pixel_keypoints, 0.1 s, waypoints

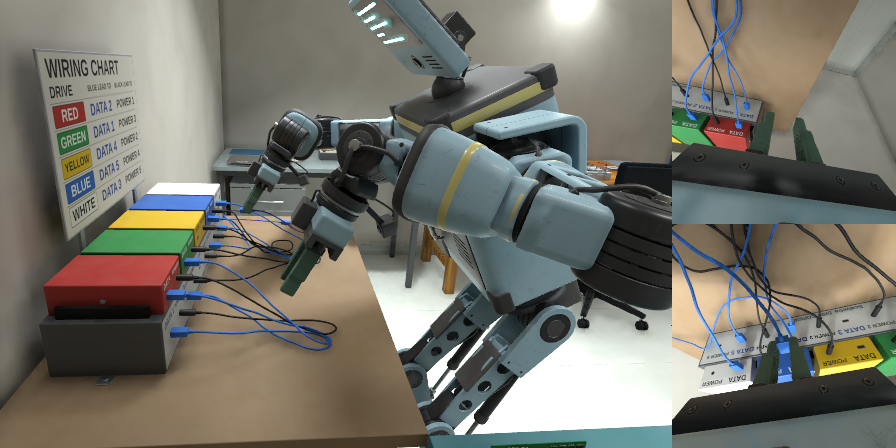R -220 -44 1095, -54 81 23, 12 34 -93, 16. L -64 79 618, -53 82 23, 10 33 -94, 28. Base. Camera 1288, 5 -94 -34

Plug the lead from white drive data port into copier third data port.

R424423431399484426398489438 L498477501454593501454571501 B500500500
